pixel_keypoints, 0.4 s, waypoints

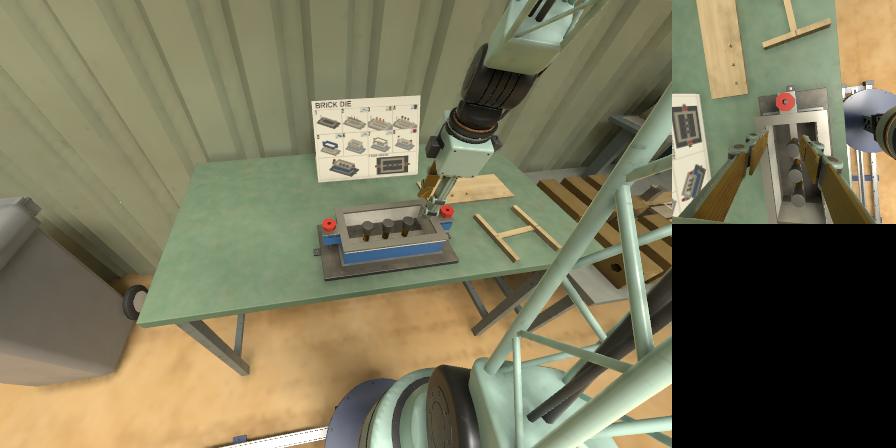R 253 -62 697, -3 52 85, -10 84 -53, 62. Base. Head -11 48. Camera 648, 0 -67 -74

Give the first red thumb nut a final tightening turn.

R626419556606456538614486525 B500500500
